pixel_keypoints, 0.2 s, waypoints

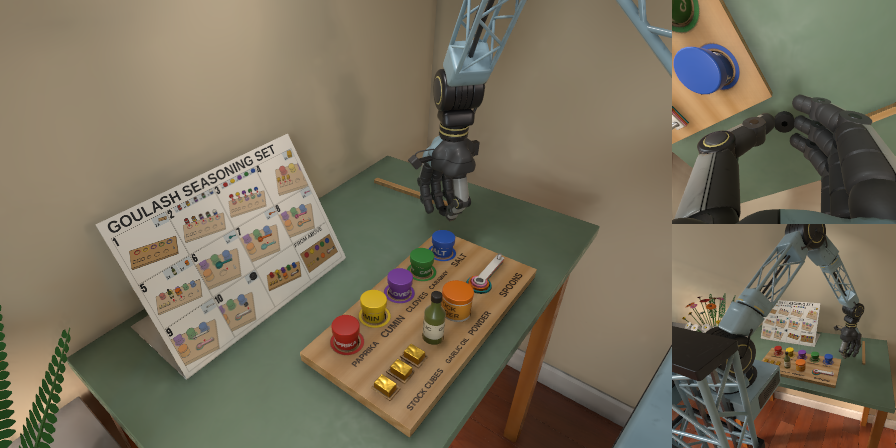R 254 -41 1108, 4 81 58, -35 -53 77, 24, tips 0 -24 176, 30 19 178, 0 23 179, -30 20 177. Camera 686, -5 -82 -58

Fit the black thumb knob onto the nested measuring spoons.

R627402472628476483615471463t500507498i500499500m500494498r500498500
